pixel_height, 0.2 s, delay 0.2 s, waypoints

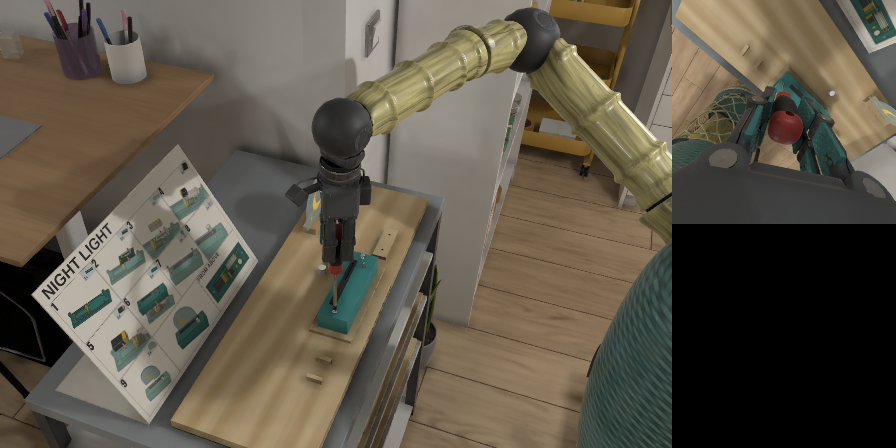R 4 784 846, -3 100 2, -10 -2 99, 31. Camera 1026, 0 66 75, 100 0 0

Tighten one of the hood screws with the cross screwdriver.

R335245234499552499469
